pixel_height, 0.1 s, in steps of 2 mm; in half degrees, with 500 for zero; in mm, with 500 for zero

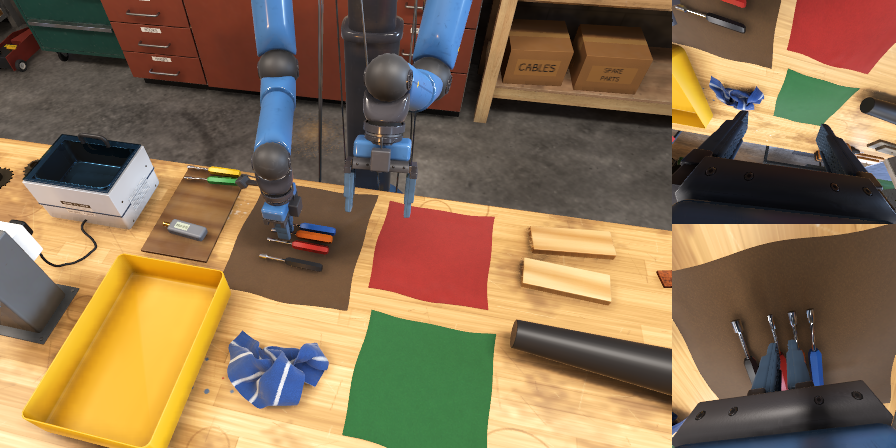R -154 875 684, 0 100 0, 25 0 97, 14. L 49 655 562, -8 88 -46, 99 0 -16, 94. Camera 1799, -3 78 62, 100 4 0

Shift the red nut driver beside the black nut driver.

R279219480500500500500 L377205572
